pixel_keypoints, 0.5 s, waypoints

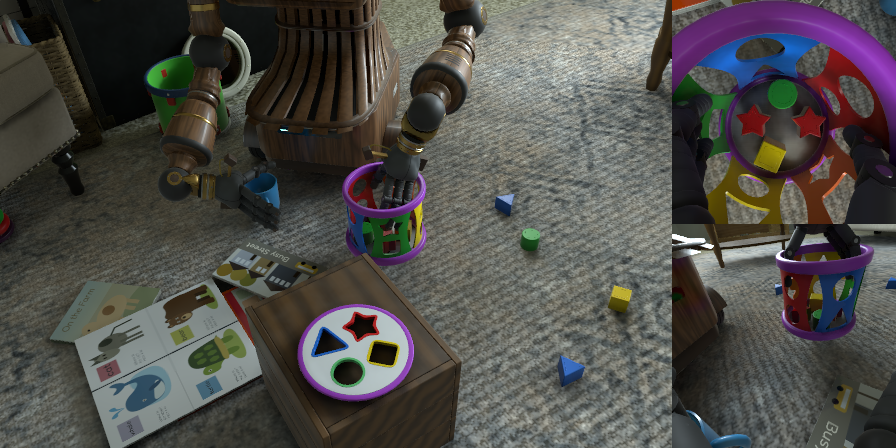R -132 -76 1424, 98 5 19, 11 66 -74, 126, tips 0 -102 125, 23 103 129, 0 103 129, -23 103 129. L 102 -52 1374, -34 74 58, -16 -65 74, 126, tips 0 67 146, 23 -71 145, 0 -83 142, -23 -77 144. Camera 1070, -8 -74 -67

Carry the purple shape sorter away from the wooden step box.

Rt500500500i500500500m500500500r500500500 L519385531504416534495472542t500512496i500489496m500500500r500490495
